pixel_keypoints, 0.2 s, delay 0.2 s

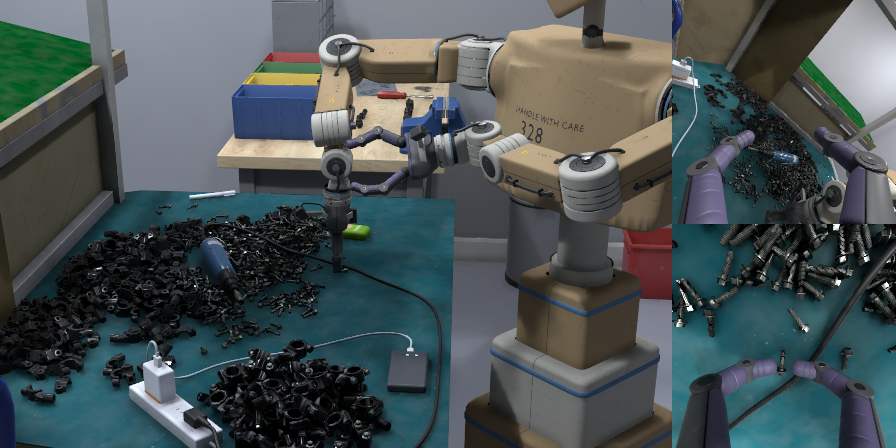R 5 92 2184, 1 93 35, 4 -36 93, 14, tips 0 -16 130, 0 15 131. L 36 -107 1863, -98 15 14, -8 -91 42, 70, tips 0 44 146, 0 -43 146. Camera 877, -1 -93 -36

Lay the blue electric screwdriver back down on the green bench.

R501462495501547494501536496t500500500i500501500 L584395500517377501521445499t500500499i500499500
